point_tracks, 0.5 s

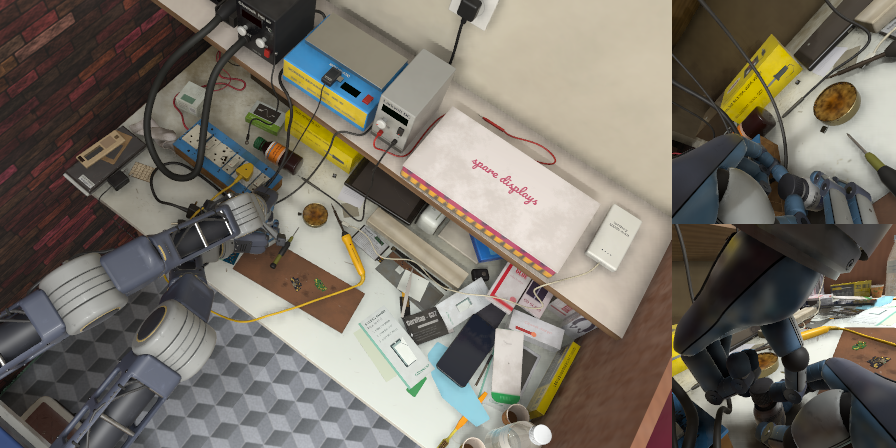R -159 -2 1350, 29 -47 84, 91 40 -9, 19, tips 13 25 104, 21 57 106, 6 56 105, -8 36 47. L -156 -19 1336, -11 43 90, -34 83 -43, 9, tips 14 -24 90, 15 -53 91, 6 -37 54, -9 -34 48. Camera 1248, 11 -42 -90
0: (243.8, 248.4, 1.250)
1: (257.9, 218.6, 1.352)
2: (273.4, 225.6, 1.348)
3: (0.013, 0.025, 0.104)
4: (0.021, 0.057, 0.106)
5: (0.006, 0.056, 0.105)
6: (-0.008, 0.036, 0.047)
10: (266.3, 189.3, 1.228)
11: (263.7, 219.8, 1.330)
12: (268.7, 209.4, 1.342)
13: (0.014, -0.024, 0.090)
14: (0.015, -0.053, 0.091)
15: (0.006, -0.037, 0.054)
16: (-0.009, -0.034, 0.048)

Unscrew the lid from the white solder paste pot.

0: (243.4, 249.0, 1.252)
1: (260.4, 220.7, 1.354)
2: (270.0, 225.1, 1.352)
3: (0.014, 0.046, 0.096)
4: (0.019, 0.044, 0.102)
5: (0.006, 0.047, 0.102)
10: (266.5, 189.6, 1.227)
11: (263.6, 221.2, 1.328)
12: (269.6, 207.9, 1.343)
13: (0.013, -0.019, 0.091)
14: (0.014, -0.058, 0.092)
15: (0.006, -0.037, 0.055)
16: (-0.009, -0.033, 0.049)
